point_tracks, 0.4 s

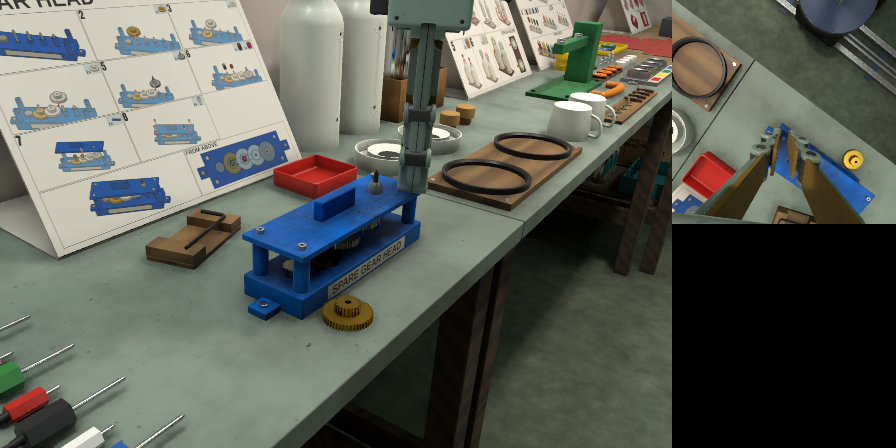R 90 -63 710, -4 91 42, -13 41 -90, 14. Base. Camera 331, 4 -91 -42
0: (423.1, 63.2, 0.659)
1: (413.0, 163.8, 0.725)
2: (412.4, 173.5, 0.694)
base: (0.000, 0.000, 0.000)

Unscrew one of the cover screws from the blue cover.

0: (422.9, 63.3, 0.659)
1: (412.7, 164.8, 0.721)
2: (412.2, 172.6, 0.697)
